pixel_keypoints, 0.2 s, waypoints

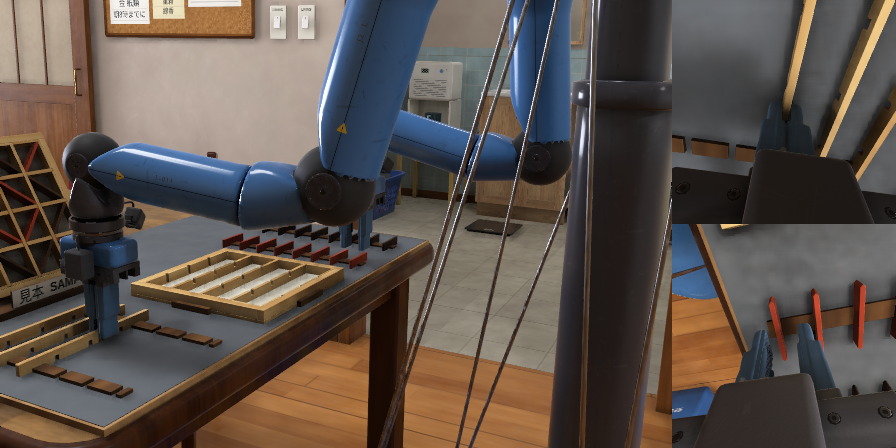R 35 32 1379, -1 97 23, -88 -12 46, 26. L -312 138 1018, -1 97 23, -88 -12 45, 5. Base. Camera 1120, 1 -97 -23

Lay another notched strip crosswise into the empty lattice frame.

R519427500 L263504497263632496273636498 B500500500
